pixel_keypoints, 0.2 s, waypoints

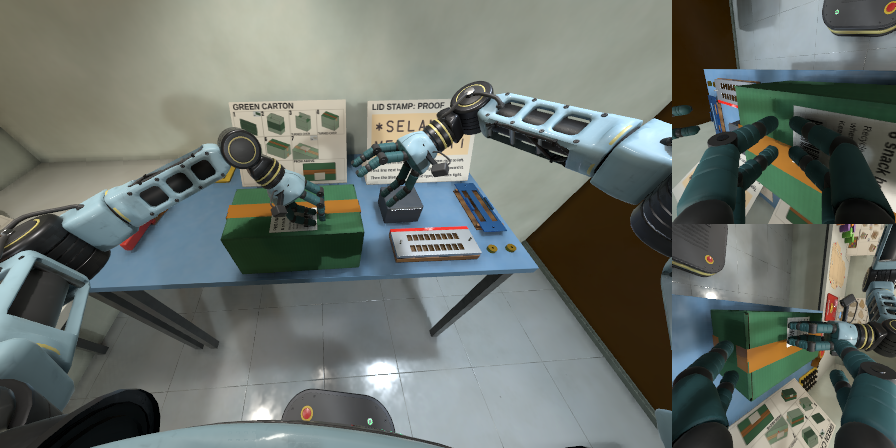R 87 -90 493, -75 55 37, -63 -44 -64, 104, tips 19 -60 131, 19 60 131, -19 60 131, -19 -60 131. L -48 -25 546, 57 51 64, -82 41 40, 10, tips 19 13 131, 19 -14 131, -19 -14 131, -19 13 131. Base. Head 6 49. Camera 582, 0 -66 -75

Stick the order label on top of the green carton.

R587383502553460506521410497t500501500i500500500m500499500r500501500 L438429476470483484482471475t499510502i500500500m500500501r500508502 B500500500 E501500
